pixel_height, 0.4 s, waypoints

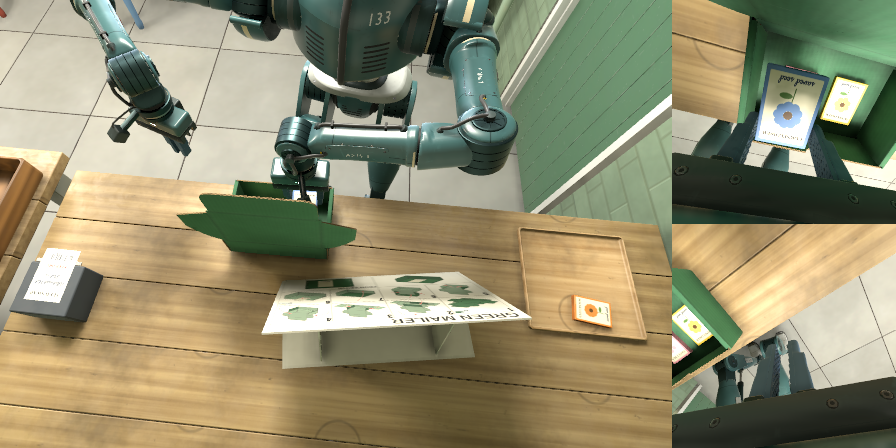R -331 657 472, 0 100 0, -91 0 42, 12. L -58 703 375, 1 100 1, -100 1 7, 57. Base. Camera 829, 2 91 40, 100 -2 0

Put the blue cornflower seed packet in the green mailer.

R180147173500500500500 L265196106499493501495 B500500500
